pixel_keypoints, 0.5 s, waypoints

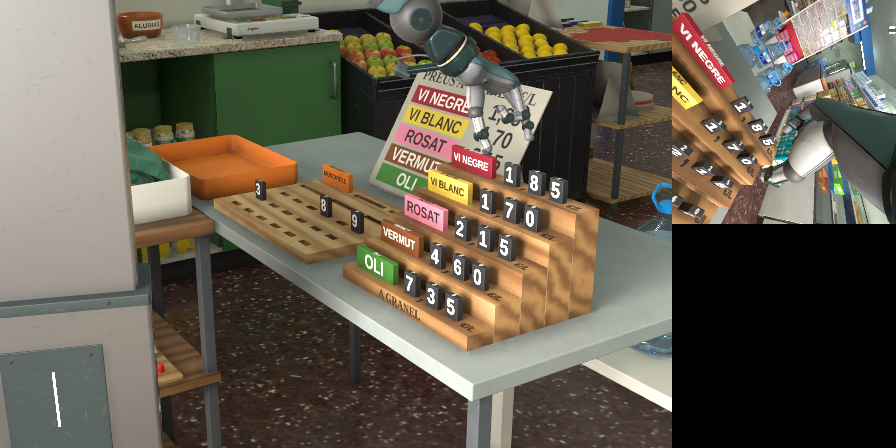R 263 -131 1436, 27 96 4, 85 -26 45, 45, tips 15 5 124, 15 87 125, 6 43 73. Base. Camera 1398, -1 -95 -33

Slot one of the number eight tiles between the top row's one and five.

R605245469610368463647354466t500500500i500500500m500500500 B500500500
